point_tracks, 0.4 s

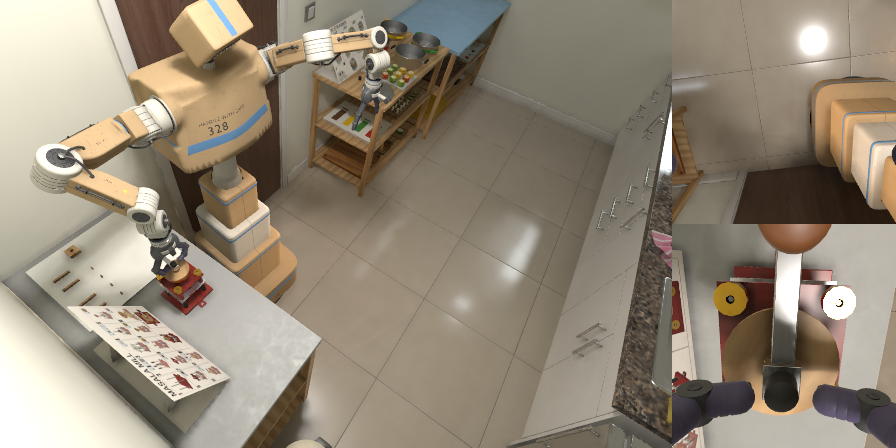R -527 136 1225, -7 60 80, 57 -63 53, 31, tips 0 -24 130, 0 23 130. L 116 -412 1463, -10 60 79, -63 58 -52, 126, tips 0 75 146, 0 -74 147. Base. Camera 1305, 10 -60 -79
0: (163.3, 244.1, 1.130)
1: (167.7, 269.9, 1.212)
2: (180.1, 259.2, 1.239)
3: (0.000, -0.024, 0.130)
4: (0.000, 0.023, 0.130)
10: (370.3, 90.5, 1.368)
11: (353.4, 125.8, 1.425)
12: (375.6, 109.7, 1.501)
13: (0.000, 0.075, 0.146)
14: (0.000, -0.074, 0.147)
base: (0.000, 0.000, 0.000)

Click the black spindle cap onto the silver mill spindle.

0: (161.2, 232.2, 1.095)
1: (161.0, 263.7, 1.167)
2: (183.3, 245.0, 1.214)
3: (0.000, -0.042, 0.144)
4: (0.000, 0.043, 0.145)
10: (370.3, 90.4, 1.368)
11: (353.3, 125.7, 1.425)
12: (375.5, 109.6, 1.501)
